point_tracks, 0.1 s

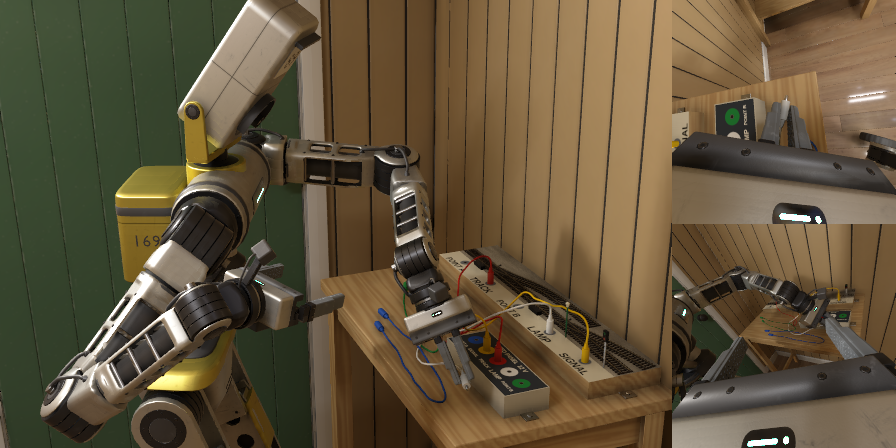R -45 92 1442, 62 -12 78, 76 33 -56, 110. L 208 248 1595, 35 91 -22, -91 38 13, 11. Base. Camera 872, -3 -94 -35
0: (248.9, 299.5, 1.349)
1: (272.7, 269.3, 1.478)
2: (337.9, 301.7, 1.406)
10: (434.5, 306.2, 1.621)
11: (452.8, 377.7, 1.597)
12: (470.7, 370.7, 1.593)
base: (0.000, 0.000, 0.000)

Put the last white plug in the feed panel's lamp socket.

0: (248.8, 299.5, 1.349)
1: (272.7, 269.3, 1.478)
2: (337.9, 301.7, 1.406)
10: (434.0, 295.7, 1.616)
11: (462.1, 363.8, 1.598)
12: (472.6, 358.6, 1.590)
